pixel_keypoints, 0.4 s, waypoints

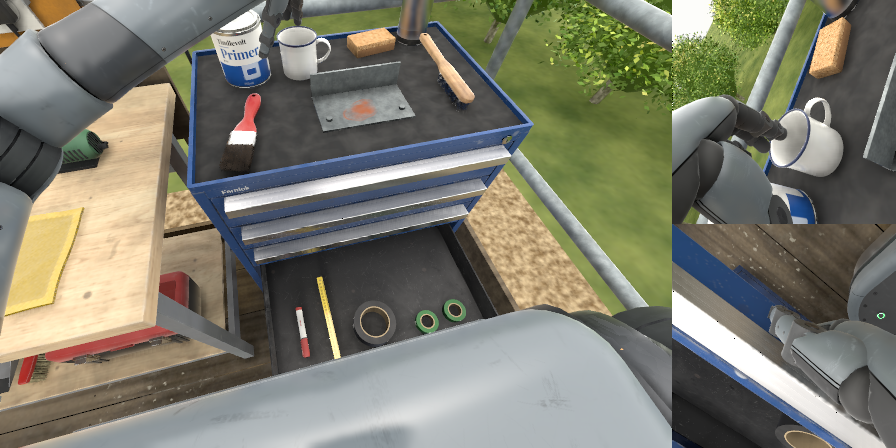R 266 335 649, -23 -86 45, -3 47 88, 0, tips 66 95 79, 27 74 101, 6 77 107, -15 71 102. L -103 -347 500, -24 37 90, -33 84 -43, 96, tips 17 13 122, 29 -106 123, 6 -107 125, -18 -107 121. Camera 832, 0 -52 -85

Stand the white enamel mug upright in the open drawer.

R635803499613712499610712499t501500500i500500499r500499500 L481125671450225654483188630
